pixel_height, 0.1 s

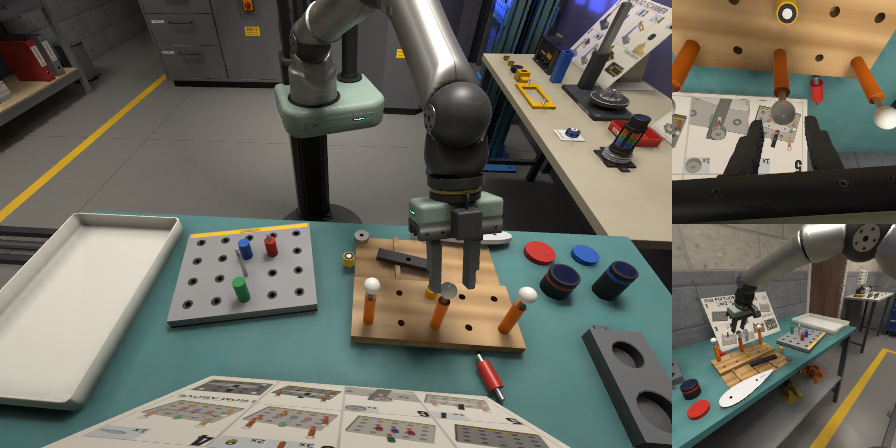R 159 389 278, 6 88 -46, 99 0 13, 38. Base. Camera 538, -1 70 71, 100 1 0

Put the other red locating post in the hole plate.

R447290122500500500500 B500500500
